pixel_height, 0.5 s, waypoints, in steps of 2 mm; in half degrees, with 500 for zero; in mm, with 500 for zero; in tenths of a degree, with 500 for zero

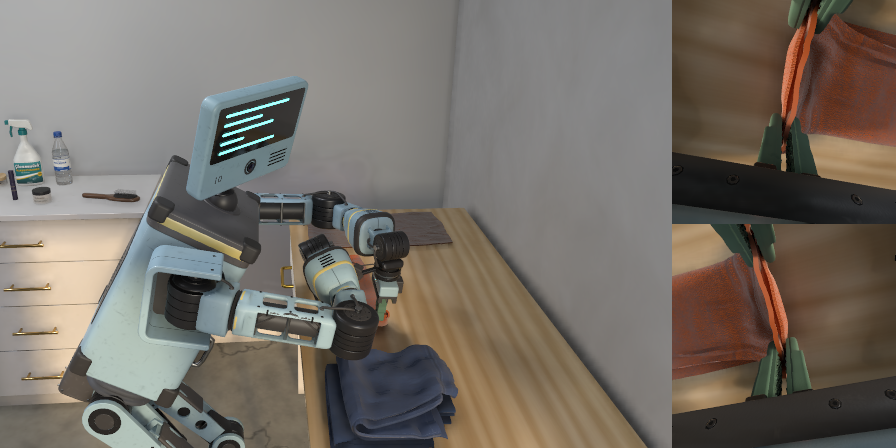R 26 886 1509, 31 94 12, 10 9 -99, 7. L 127 886 1523, -9 99 10, -10 -11 99, 7. Base. Camera 1772, 1 38 92, 100 -1 0

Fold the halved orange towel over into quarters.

R340299463477500498499 L378297462477500498499
